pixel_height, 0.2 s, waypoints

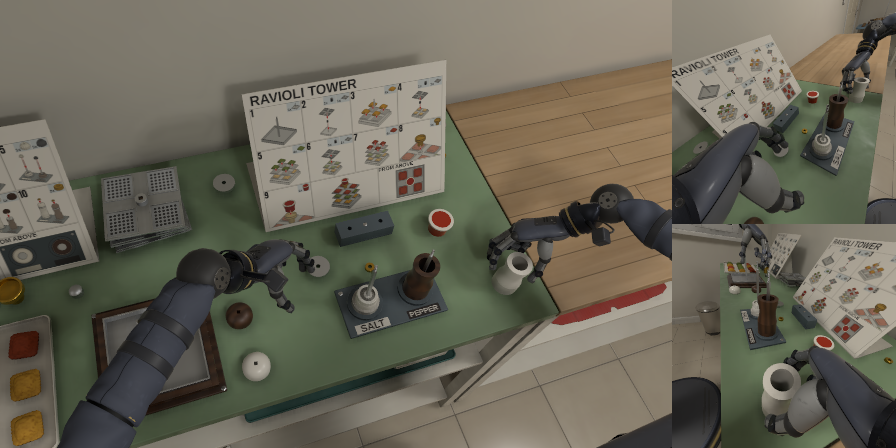R 430 959 490, -18 88 -43, -93 0 37, 64, tips 15 7 125, 24 87 125, 6 86 125, -10 40 66, -21 39 60. L -4 863 396, 43 89 -15, -33 0 -94, 65, tips 15 -6 125, 23 -86 126, 6 -86 125, -10 -40 66, -22 -39 59. Base. Camera 1015, 6 85 52, 100 -7 0

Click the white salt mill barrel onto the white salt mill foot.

R511269055500501499491t500504500i500494500m500495500r500500500l500500500 L297284152500500500501t501500500i500500500m500500500r500499499l500499499
